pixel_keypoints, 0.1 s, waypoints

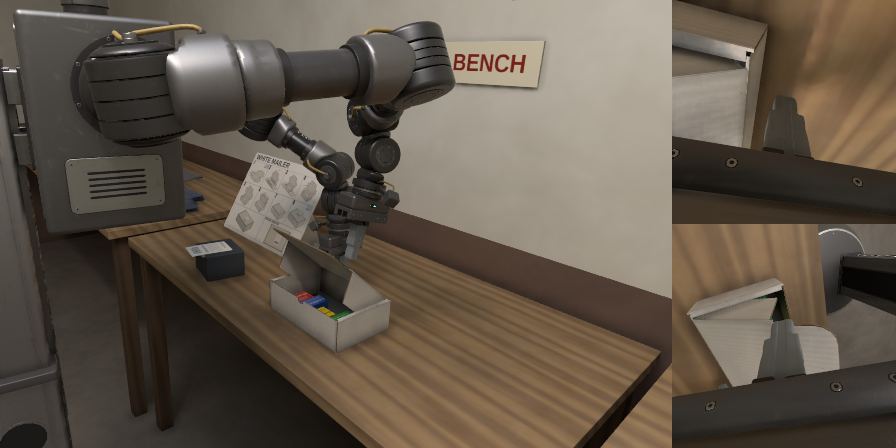R 32 60 978, -24 96 14, -72 -8 -69, 0. L 17 140 1257, 4 97 22, 76 -18 63, 0. Base. Camera 583, 4 -95 -32

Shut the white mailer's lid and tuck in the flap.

R516448516506531516499531516 L511517478515580485507585481 B500500500
